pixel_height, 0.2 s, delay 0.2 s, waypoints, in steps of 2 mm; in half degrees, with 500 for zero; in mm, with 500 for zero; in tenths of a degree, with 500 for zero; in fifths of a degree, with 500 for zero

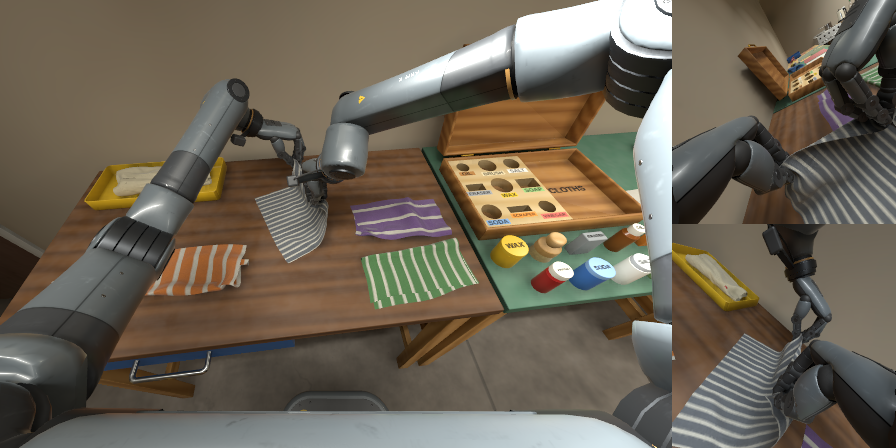R -55 452 435, -9 100 -3, -36 0 93, 0, tips 16 38 123, 24 50 124, 6 50 123, -13 48 121. L -109 454 572, 22 97 -3, -89 19 -41, 0, tips 14 -39 124, 24 -50 125, 6 -49 125, -13 -47 121. Base. Head 0 52. Camera 1415, 0 79 62, 100 0 0

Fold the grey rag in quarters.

R329194477499498502500t505526488i499484492m500494497r500500500 L307159476496500510500t506470486i498518492m500511494r500499500 B500500500 E501500
